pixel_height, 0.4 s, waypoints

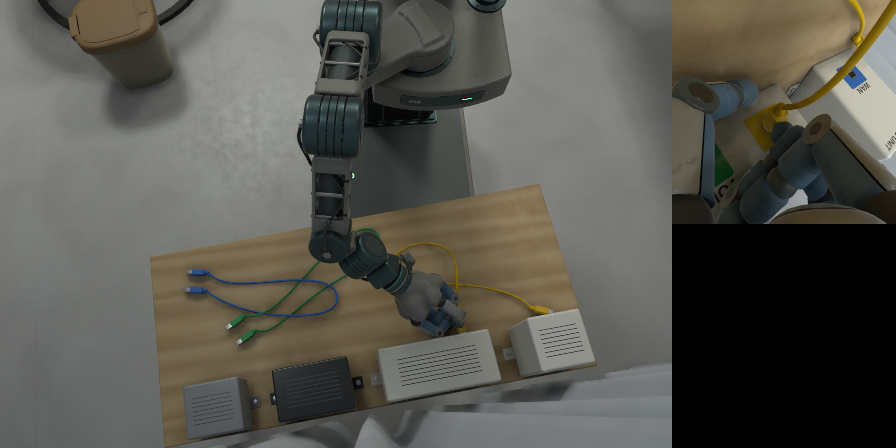R 191 1156 170, 75 52 -41, 47 -85 -23, 23, tips 0 -43 161, -23 0 96, 0 -2 148, 14 0 126. Base. Camera 1211, -5 95 32, 100 5 0

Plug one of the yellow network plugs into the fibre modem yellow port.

R460313055501500501493t500507497i500500502m500499499r500500499
